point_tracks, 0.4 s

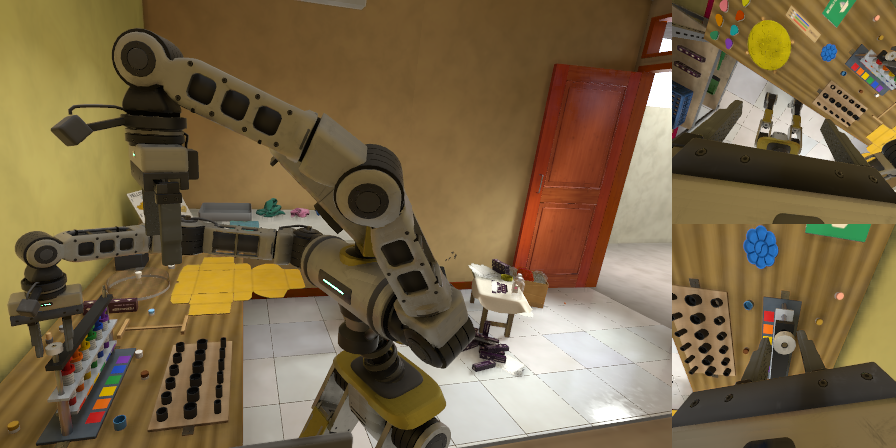R -569 248 756, -7 96 27, -83 9 -55, 37. L -222 19 477, -7 96 27, -56 -26 79, 110. Base. Camera 693, 7 -96 -27
0: (45.4, 291.8, 0.723)
1: (70.7, 342.0, 0.771)
2: (35.8, 349.6, 0.740)
10: (155.0, 142.1, 0.445)
11: (152.1, 224.5, 0.528)
12: (171.6, 254.6, 0.426)
base: (0.000, 0.000, 0.000)

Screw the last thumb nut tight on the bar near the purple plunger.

0: (45.4, 291.8, 0.723)
1: (66.3, 343.1, 0.767)
2: (40.5, 348.5, 0.745)
